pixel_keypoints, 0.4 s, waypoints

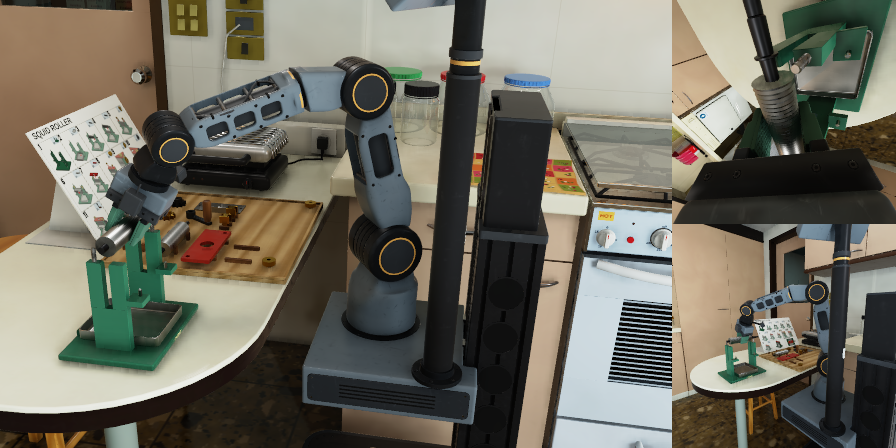R -360 9 1211, -48 78 41, 86 51 5, 36. Base. Camera 1436, 2 -93 -38

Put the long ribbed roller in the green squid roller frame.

R320457513288534513298542511 B500500500
